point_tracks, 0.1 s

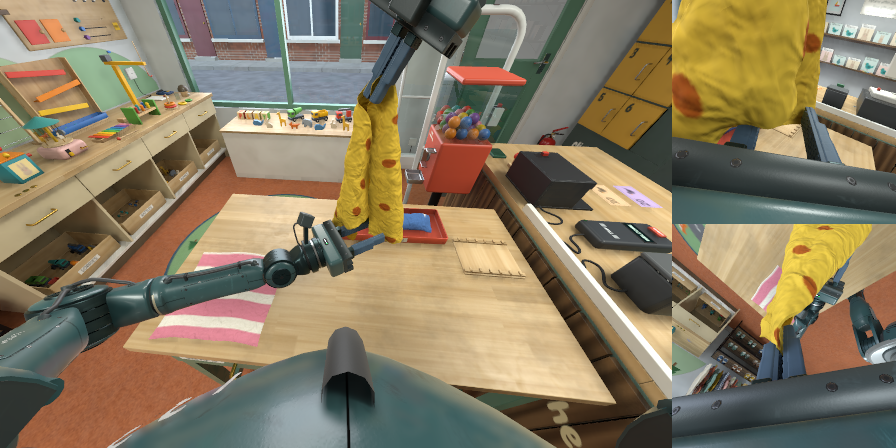R 56 -187 316, -44 60 67, 70 70 -17, 2. L 79 15 486, 92 -34 21, 39 64 -66, 41. Base. Head 2 44. Camera 1366, 0 -72 -69
0: (438.3, -23.4, 0.235)
1: (369.1, 85.8, 0.317)
2: (380.3, 95.1, 0.314)
10: (320.1, 250.4, 0.461)
11: (378.9, 239.7, 0.466)
12: (364.7, 221.2, 0.506)
base: (0.000, 0.000, 0.000)
head: (0.036, 0.767)

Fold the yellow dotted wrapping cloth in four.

0: (438.3, -23.4, 0.235)
1: (369.6, 86.2, 0.317)
2: (379.9, 94.7, 0.314)
10: (320.1, 250.5, 0.461)
11: (377.9, 238.6, 0.468)
12: (365.6, 222.4, 0.504)
head: (0.035, 0.768)
